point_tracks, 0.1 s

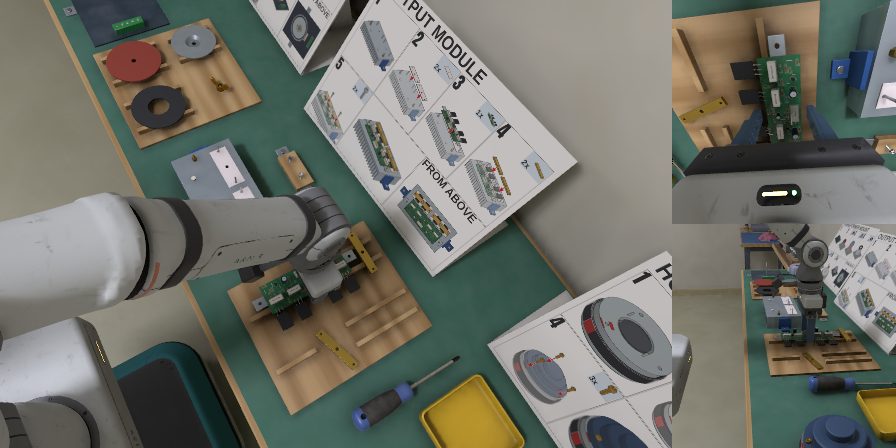R -49 88 728, -10 40 91, -50 -81 30, 64. Camera 1581, 11 -40 -91
0: (308.7, 252.0, 0.619)
1: (317.7, 298.4, 0.716)
2: (293.0, 255.2, 0.740)

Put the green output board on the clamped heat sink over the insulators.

0: (308.7, 252.0, 0.619)
1: (311.7, 287.8, 0.722)
2: (298.8, 265.2, 0.735)
